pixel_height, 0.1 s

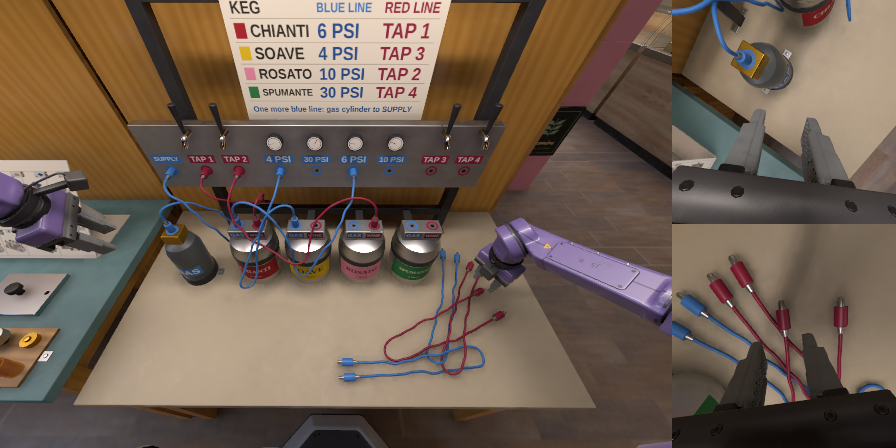R 422 642 363, 13 99 8, 50 0 -86, 38. L -472 409 330, 15 94 31, 36 24 -90, 38. Base. Head 1 48. Camera 738, 0 74 67, 100 0 0

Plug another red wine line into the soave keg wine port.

R484282085500501498500 L104237329 B500500500
